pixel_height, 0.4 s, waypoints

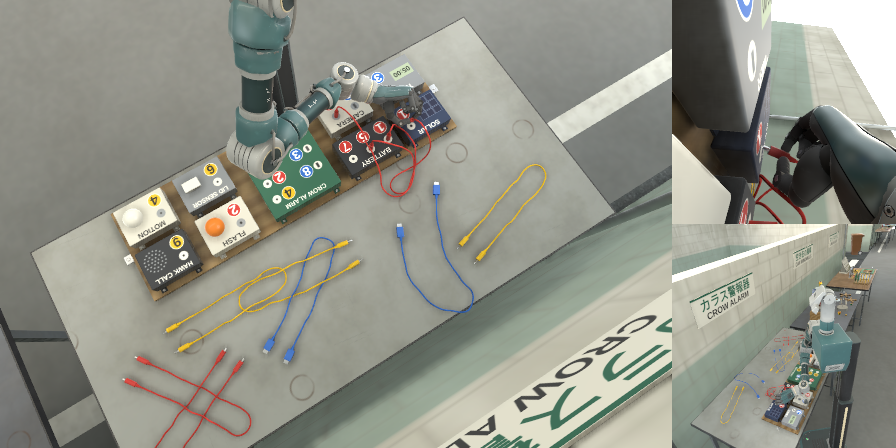R 209 1122 554, 55 49 -68, 83 -25 50, 0, tips 16 35 107, 18 55 109, 7 45 63, -10 43 57, -22 42 51. Base. Camera 1187, 0 97 24, 100 0 0

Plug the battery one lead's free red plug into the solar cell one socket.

R414121065491495511501t503514493i503487491m500500499r500500499l500500500 B500499500
